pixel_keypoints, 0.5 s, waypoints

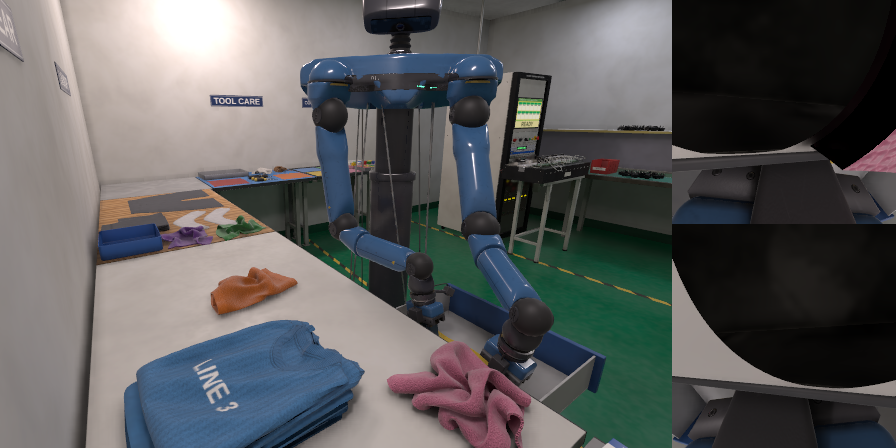R 259 334 946, 14 99 9, -53 0 85, 24. L 363 380 793, -13 87 48, -54 -47 70, 20. Base. Camera 1278, -1 -96 -29

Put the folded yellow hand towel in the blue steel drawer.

R588616494598683497580667519 L671685505645729506673762474 B500500501
